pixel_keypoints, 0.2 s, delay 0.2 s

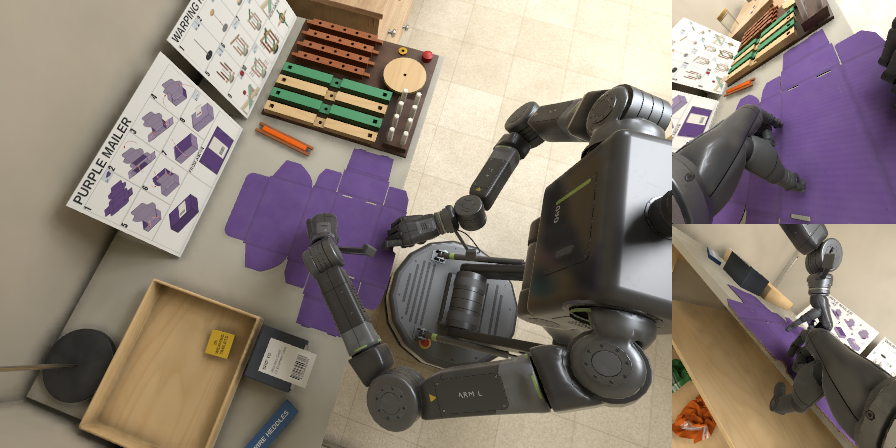R 157 64 1040, -49 38 78, -84 3 -54, 28, tips 16 17 107, 16 77 107, 6 43 74, -10 41 66, -22 39 59. L -18 33 1026, -1 30 95, 5 95 -30, 64, tips 15 9 124, 15 -97 126, 6 -44 74, -10 -40 66, -21 -39 60. Base. Camera 999, 0 -31 -95

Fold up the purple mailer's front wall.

R584509501562532503547534499t500500500i500500500m500500500r500500500l500500500 L492500512493538513493503508t501483503i500510502m500500497r500500498l500500497 B500500500
